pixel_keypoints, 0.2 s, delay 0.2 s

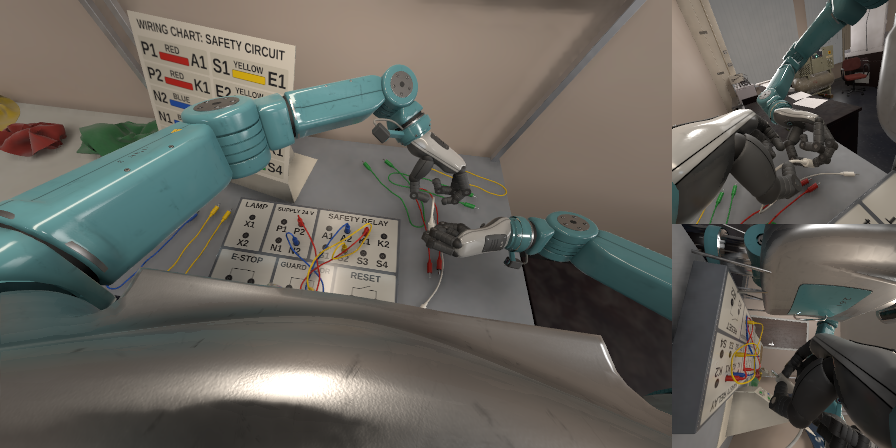R 192 11 477, -65 -30 69, -75 32 -57, 1, tips 18 34 106, 18 57 108, 7 44 63. L 198 -40 452, 3 86 52, -94 -15 30, 11, tips 17 -29 106, 18 -65 108, 6 -44 74. Base. Camera 1426, 0 -44 -90

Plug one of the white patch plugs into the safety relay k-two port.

R652534504590501494586504501t500507497i501493497m500500500 L609377509592468503605470508t500500500i499500500m500500499 B500500500
